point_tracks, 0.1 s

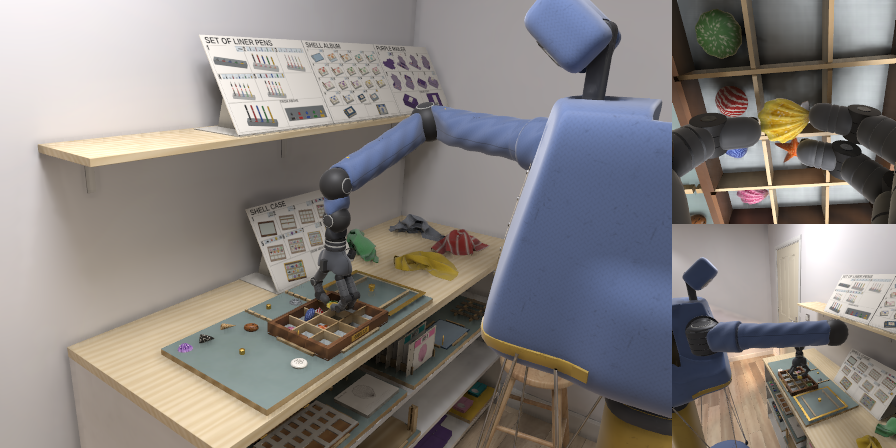R -11 236 1559, -5 95 30, 69 25 -68, 31, tips 0 -29 159, 15 28 161, -15 21 159. Base. Camera 772, 3 -95 -30
0: (333.3, 266.4, 1.523)
1: (325.3, 302.0, 1.576)
2: (337.5, 308.2, 1.542)
3: (0.000, -0.029, 0.159)
4: (0.015, 0.028, 0.161)
5: (-0.015, 0.021, 0.159)
base: (0.000, 0.000, 0.000)

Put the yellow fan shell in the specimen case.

0: (336.2, 270.7, 1.523)
1: (330.7, 306.9, 1.573)
2: (338.1, 311.8, 1.545)
3: (0.000, -0.024, 0.157)
4: (0.015, 0.021, 0.159)
